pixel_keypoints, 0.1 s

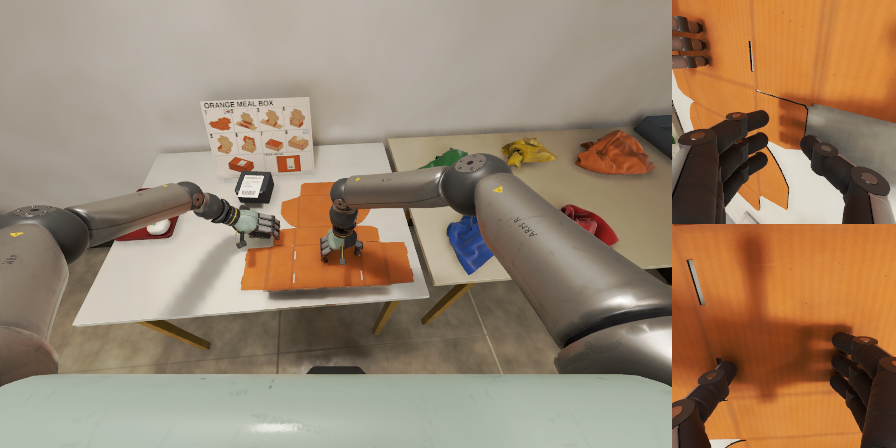R 16 98 860, -2 54 84, -100 5 -5, 90, tips 0 -55 145, 23 53 146, 0 53 147, -23 53 147. L -227 33 881, 59 36 73, -81 34 49, 30, tips 0 25 145, 23 -23 147, 0 -23 147, -23 -23 147. Base. Head 0 54. Camera 777, 0 -58 -81

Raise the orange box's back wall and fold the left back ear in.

R505521516522544515487548516t500500500i500509501m500500500r500501500 L406494503431515499439509505t500500500i500500500m500501500r500500500 B500500500
